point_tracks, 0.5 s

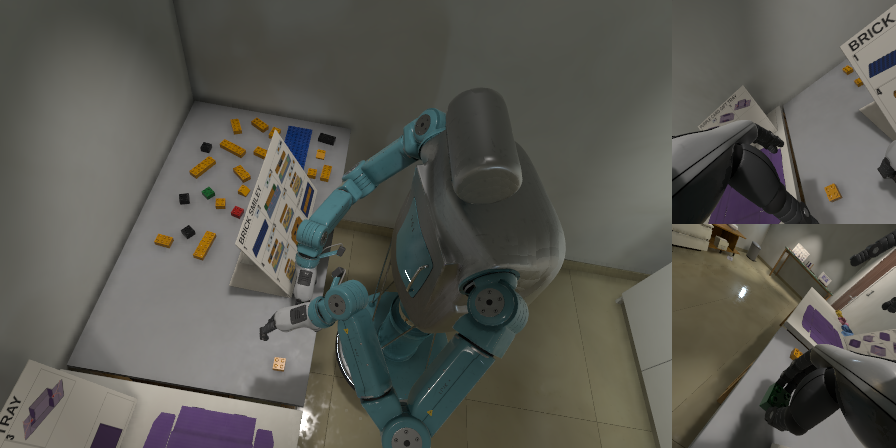R -90 221 1248, -11 54 83, -20 81 -55, 27, tips 15 25 124, 21 66 125, 4 67 125. L -104 248 1009, -11 54 83, 99 -5 15, 96, tips 15 12 123, 21 -106 124, 4 -106 125. Base. Camera 1232, 11 -55 -83
0: (306.0, 281.8, 1.148)
1: (305.6, 292.4, 1.261)
2: (301.7, 307.1, 1.235)
3: (0.015, 0.025, 0.124)
4: (0.021, 0.066, 0.125)
5: (0.004, 0.067, 0.125)
10: (291.3, 309.8, 0.909)
11: (315.0, 327.2, 1.018)
12: (265.0, 331.4, 1.000)
13: (0.015, 0.012, 0.123)
14: (0.021, -0.106, 0.124)
15: (0.004, -0.106, 0.125)
base: (0.000, 0.000, 0.000)

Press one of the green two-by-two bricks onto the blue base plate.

0: (307.3, 235.7, 1.164)
1: (307.9, 253.0, 1.272)
2: (302.2, 261.2, 1.255)
3: (0.016, 0.039, 0.120)
4: (0.021, 0.056, 0.122)
5: (0.004, 0.063, 0.123)
10: (291.4, 309.6, 0.909)
11: (315.0, 327.0, 1.018)
12: (265.1, 331.2, 1.000)
